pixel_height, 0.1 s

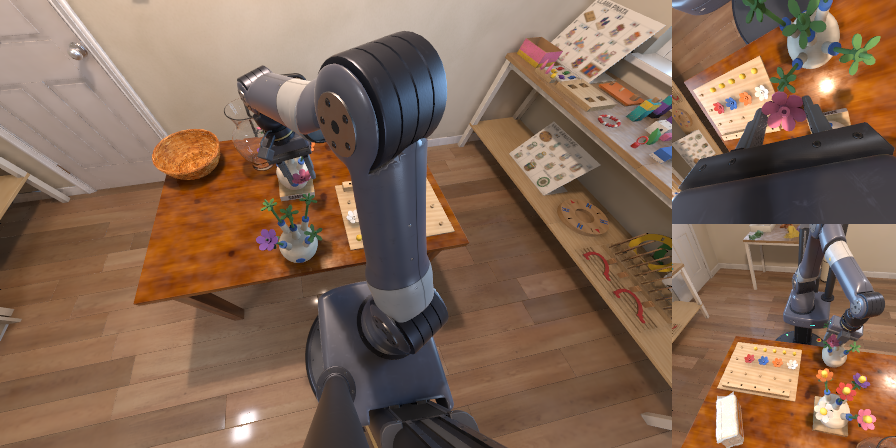R -94 466 424, 25 96 -13, -97 23 -11, 52. Base. Head -8 60. Camera 745, 0 86 50, 100 0 0

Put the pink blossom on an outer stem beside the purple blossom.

R280174293498508497493
